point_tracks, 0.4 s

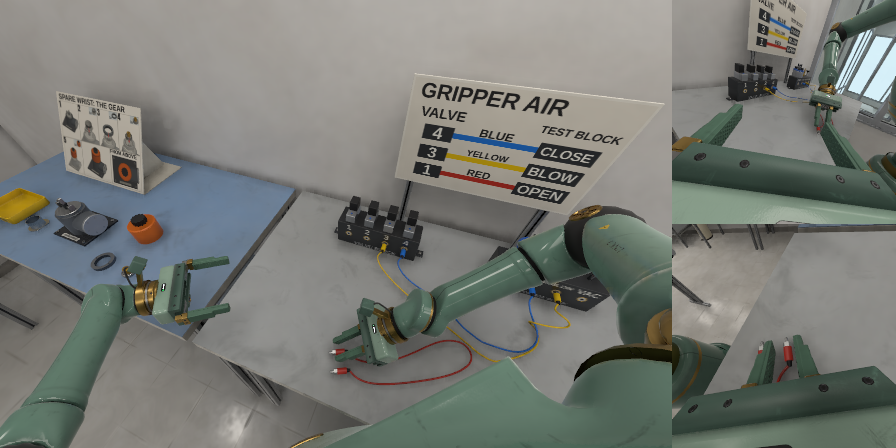R 10 275 594, -77 51 39, -14 -72 68, 27. L -241 126 575, 96 -15 24, 28 70 -66, 110. Base. Camera 653, 0 -69 -72
0: (385.1, 328.1, 0.547)
1: (341.2, 358.8, 0.578)
2: (338.0, 337.0, 0.609)
10: (159.7, 294.1, 0.546)
11: (222.3, 309.6, 0.532)
12: (222.3, 258.2, 0.618)
base: (0.000, 0.000, 0.000)

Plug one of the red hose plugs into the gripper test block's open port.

0: (385.4, 330.7, 0.551)
1: (341.6, 359.9, 0.584)
2: (338.9, 338.1, 0.615)
